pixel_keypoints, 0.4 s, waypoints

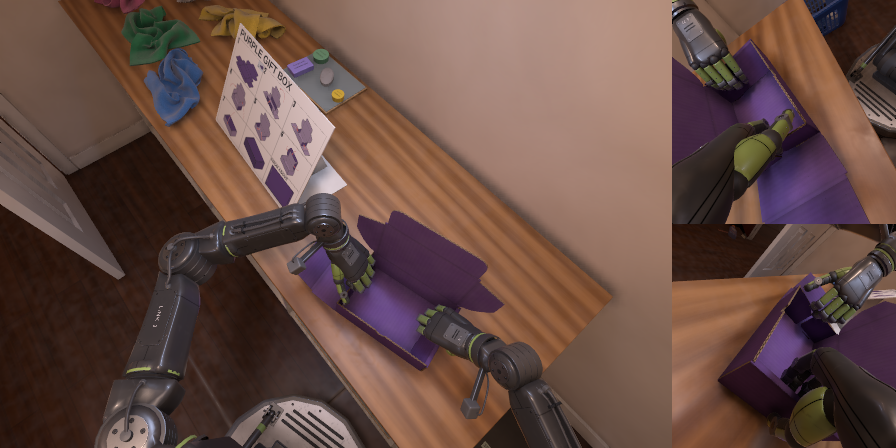R 221 250 848, 9 29 95, -82 -53 24, 31, tips 16 26 124, 21 71 125, 4 73 125, -12 68 121, -28 70 109. L 4 110 886, -24 26 94, -78 -62 -3, 0, tips 65 -96 79, 23 -81 105, 5 -84 111, -13 -78 106, -32 -68 91. Base. Camera 1666, 0 -45 -89

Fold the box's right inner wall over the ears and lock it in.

R600662518606674511593663510t500505499i500493499m500496500r500496500l500496500 L515560516496568512502576513t500500500i502498502m500499500r498496502l500500500
